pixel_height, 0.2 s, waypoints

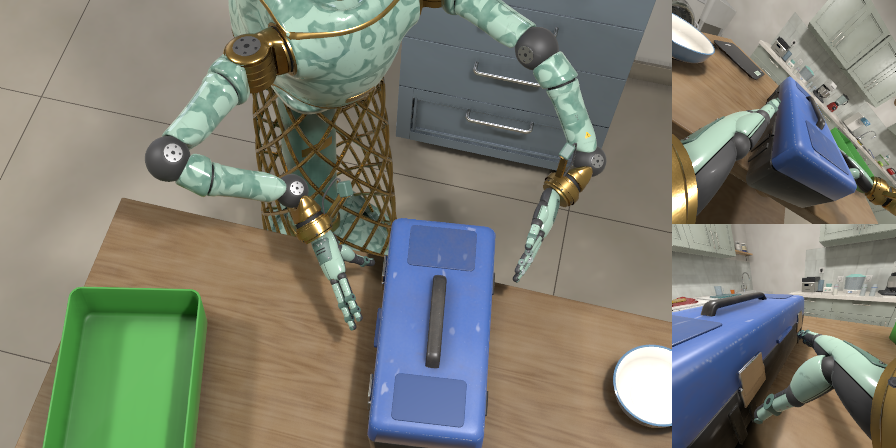R 36 1603 811, 72 68 -12, -10 -7 -99, 81, tips 12 -3 105, 22 121 81, 4 129 86. L 258 1551 886, -99 7 -12, -13 -25 96, 24, tips 47 -87 63, 22 -119 83, 3 -129 86. Camera 1676, -1 87 50, 100 1 0

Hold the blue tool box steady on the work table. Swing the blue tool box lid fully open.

R375290057497500501500t500500500i500501499m500500499 L488233113500499500499t499500500i500498497m500500500
